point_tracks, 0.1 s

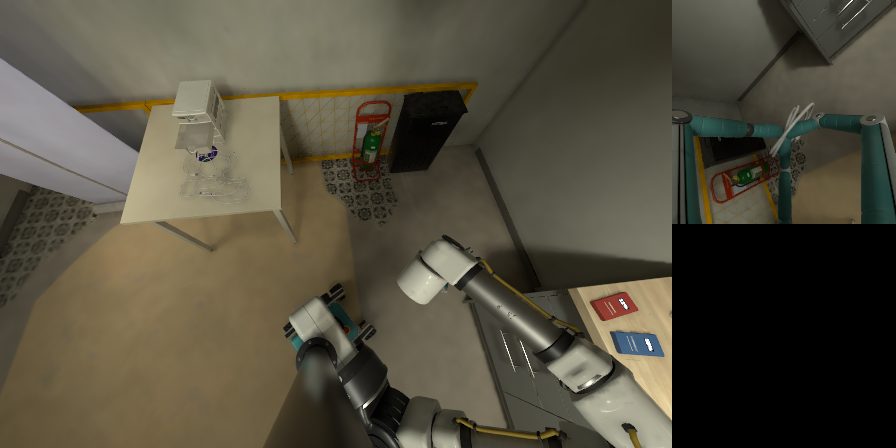R 349 115 697, 60 0 80, -66 57 49, 0, tips 0 -8 167, 5 4 168, -4 3 167. Base. Camera 1777, 0 -38 -93
0: (438.5, 265.9, 0.601)
1: (450.2, 258.3, 0.692)
2: (444.3, 261.5, 0.702)
3: (0.000, -0.008, 0.167)
4: (0.005, 0.004, 0.168)
5: (-0.004, 0.003, 0.167)
base: (0.000, 0.000, 0.000)

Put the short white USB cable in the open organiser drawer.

0: (438.6, 265.9, 0.601)
1: (450.2, 258.4, 0.693)
2: (444.3, 261.5, 0.702)
3: (0.000, -0.002, 0.163)
4: (-0.003, -0.002, 0.162)
5: (0.003, -0.002, 0.162)
base: (-0.032, 0.050, 0.042)
